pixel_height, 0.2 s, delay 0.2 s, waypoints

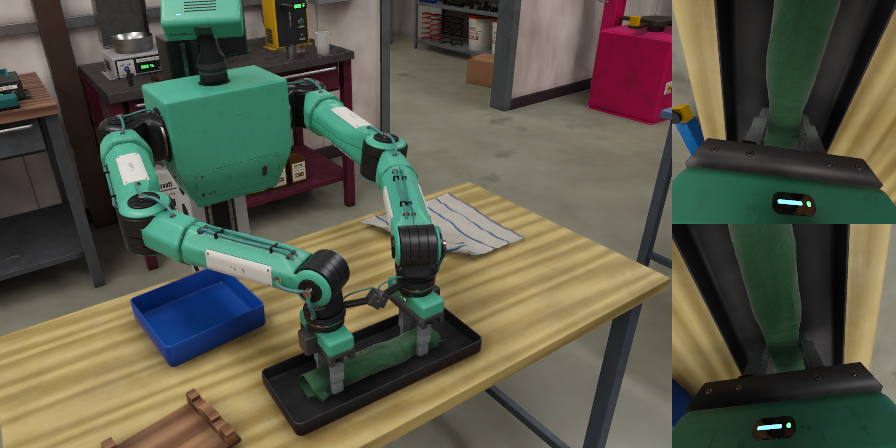R -42 715 757, 1 100 0, 48 -1 -88, 43. L 116 716 845, 0 100 0, -49 0 87, 43. Base. Camera 736, -2 48 88, 100 4 0

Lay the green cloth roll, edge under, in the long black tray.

R328373027501501501521 L413336028500500500521 B500499500
